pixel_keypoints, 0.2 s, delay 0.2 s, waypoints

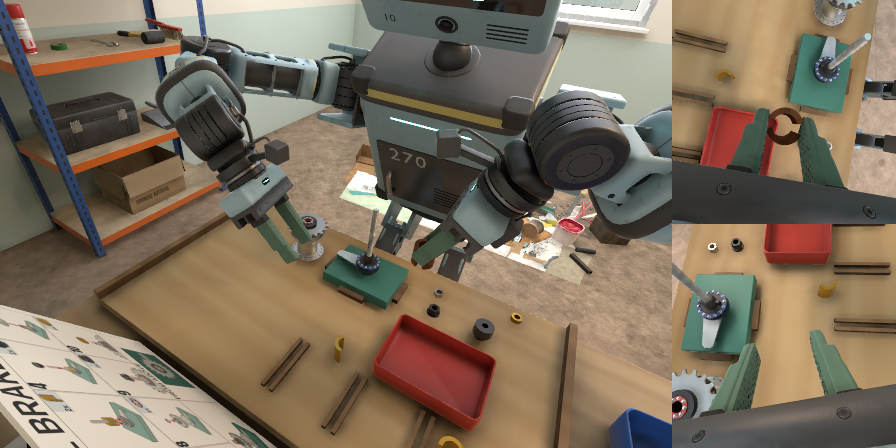R -62 32 559, 54 80 26, -31 48 -82, 47. L 124 32 483, -47 53 71, 53 -48 70, 28. Base. Camera 495, 6 -81 -59

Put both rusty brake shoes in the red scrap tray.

R453492349496573402486621391 L683587490612635472606649512 B500500500
